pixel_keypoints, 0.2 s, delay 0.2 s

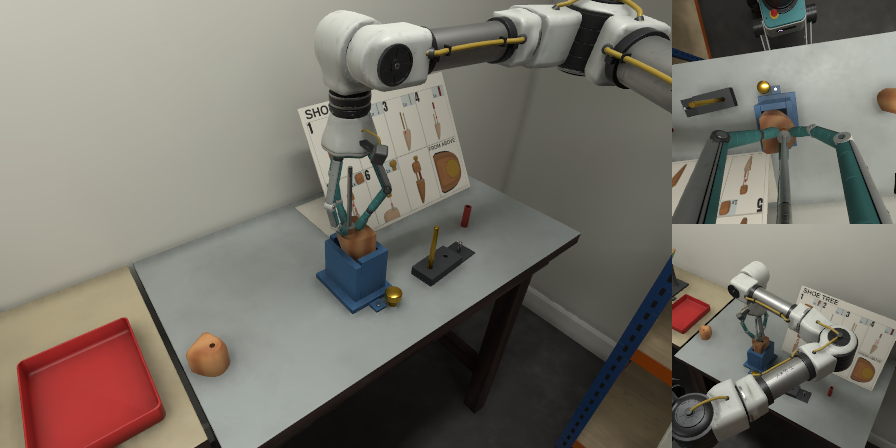R 23 1 718, 1 80 60, -100 -1 4, 16, tips 0 -15 198, 13 8 199, -12 7 199. Base. Camera 577, -1 -81 -59

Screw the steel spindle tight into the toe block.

R513407500515505490509495510t500513496i481490492m519489493 B500500500
